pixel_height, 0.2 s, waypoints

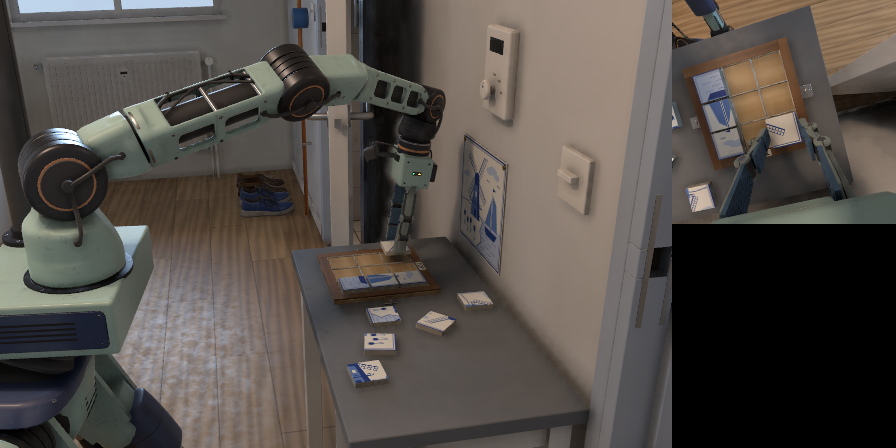R 113 576 1331, -17 99 -2, -17 0 99, 51. Base. Camera 631, -1 38 93, 100 2 0

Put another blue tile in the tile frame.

R395237054500500500491 B500500500
